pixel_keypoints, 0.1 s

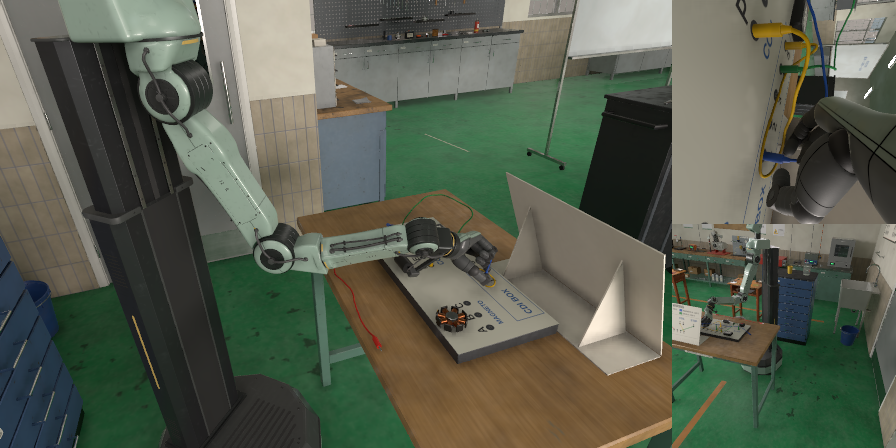R 396 130 1064, 76 65 7, 32 -47 82, 10, tips 22 36 130, 24 77 130, 8 51 88, -14 49 79. Base. Camera 700, -5 -88 -48

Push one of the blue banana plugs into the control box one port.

R618529500653580497653567503t500499499i499501500m499502505r500500500 B500500500
